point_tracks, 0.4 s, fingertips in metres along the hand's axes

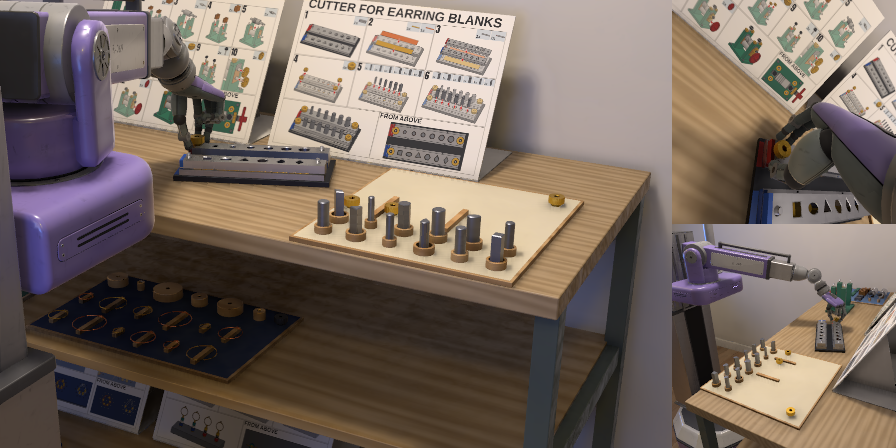R -251 -153 1943, 1 93 38, 46 -34 82, 30, tips 15 25 122, 24 70 122, 6 69 123, -9 31 76, -18 32 69. Base. Camera 626, 1 -93 -37
0: (190.0, 71.4, 1.897)
1: (186.3, 141.3, 1.922)
2: (202.1, 133.5, 1.963)
3 thumb: (0.015, 0.025, 0.122)
4 index: (0.024, 0.070, 0.122)
5 middle: (0.006, 0.069, 0.123)
6 ring: (-0.009, 0.031, 0.076)
7 little: (-0.018, 0.032, 0.069)
base: (0.000, 0.000, 0.000)

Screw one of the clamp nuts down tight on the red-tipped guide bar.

0: (193.2, 71.8, 1.896)
1: (198.2, 141.8, 1.921)
2: (192.0, 132.9, 1.966)
3 thumb: (0.014, 0.024, 0.122)
5 middle: (0.006, 0.071, 0.123)
6 ring: (-0.009, 0.031, 0.077)
7 little: (-0.018, 0.032, 0.070)
